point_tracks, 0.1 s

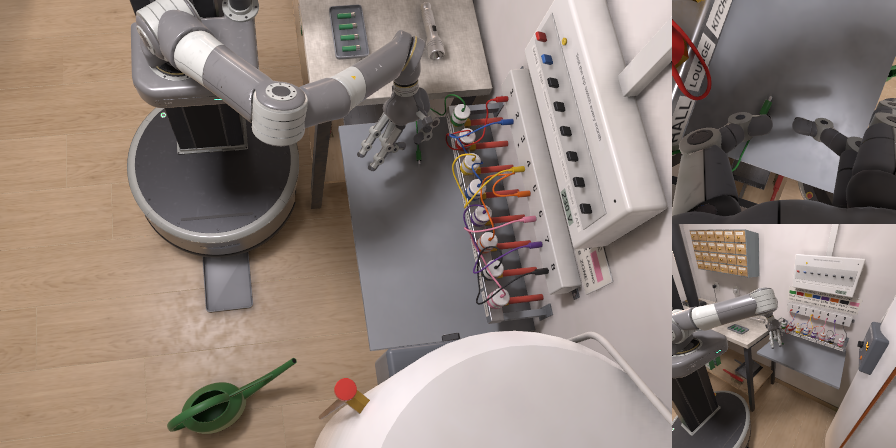R 191 -204 1692, 12 68 73, -90 38 -21, 24, tips 0 -26 157, 30 122 160, 0 21 158, -30 122 159. Base. Camera 1597, 6 -31 -95
0: (406.3, 107.3, 1.605)
1: (415.7, 141.4, 1.697)
2: (400.9, 147.5, 1.688)
3: (0.000, -0.026, 0.157)
4: (0.030, 0.122, 0.160)
5: (0.000, 0.021, 0.158)
6: (-0.030, 0.122, 0.159)
base: (0.000, 0.000, 0.000)

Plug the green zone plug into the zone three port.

0: (406.4, 107.2, 1.606)
1: (416.6, 141.0, 1.698)
2: (400.2, 147.8, 1.688)
3: (0.000, -0.028, 0.158)
4: (0.030, 0.124, 0.156)
5: (0.000, 0.025, 0.160)
6: (-0.030, 0.124, 0.157)
